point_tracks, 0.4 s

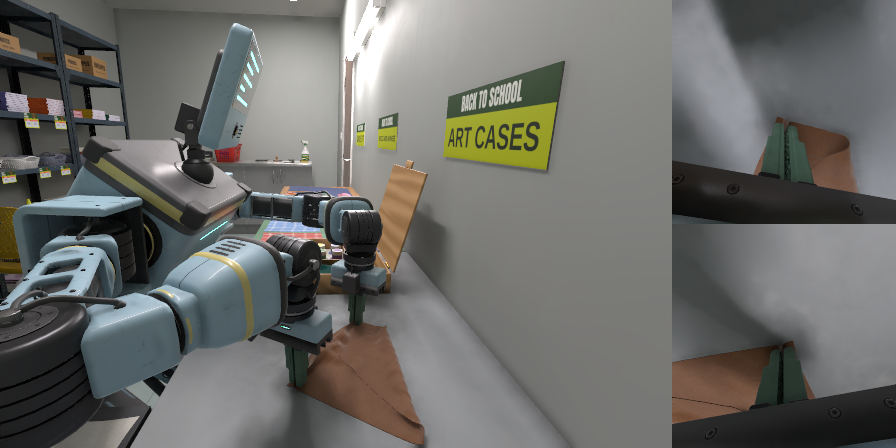R -63 253 581, 2 96 28, -87 -12 47, 2. L 45 209 773, -4 98 21, 87 14 -47, 2. Base. Camera 398, 2 -97 -23
0: (293.4, 310.9, 0.547)
1: (302.7, 377.1, 0.576)
2: (291.7, 372.7, 0.586)
10: (357.9, 265.8, 0.747)
11: (359.7, 318.5, 0.768)
12: (350.6, 315.9, 0.778)
base: (0.000, 0.000, 0.000)

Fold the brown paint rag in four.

0: (294.0, 292.9, 0.541)
1: (302.5, 360.2, 0.571)
2: (292.5, 356.5, 0.580)
10: (356.5, 251.7, 0.745)
11: (358.2, 305.0, 0.766)
12: (350.0, 302.9, 0.775)
